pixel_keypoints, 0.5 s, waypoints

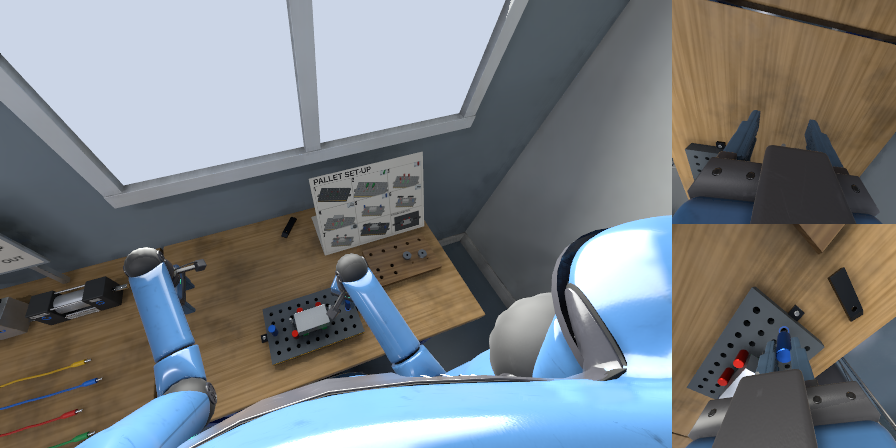R 38 236 824, 0 58 82, 94 29 -21, 21. L -437 220 797, 0 58 82, -32 -77 55, 66. Base. Camera 901, 0 -57 -82

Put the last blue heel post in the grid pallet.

R513593512508614508515617514 B500500500
